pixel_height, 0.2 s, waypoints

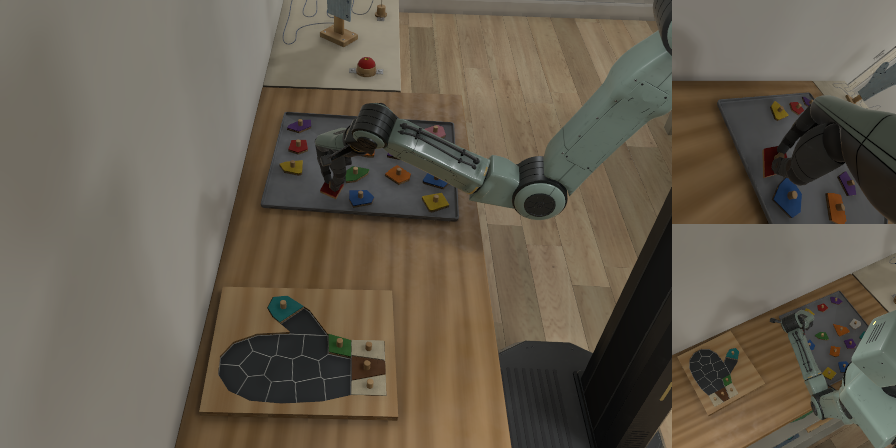R -1 977 1144, -2 100 3, -48 -3 88, 0, tips 19 42 148, 21 70 150, 8 53 86, -13 49 76. Base. Camera 1046, 1 70 72, 100 -1 0

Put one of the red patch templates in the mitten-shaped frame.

R332199067499468500499t500502499i500498499m500500500r500500501 B500500500
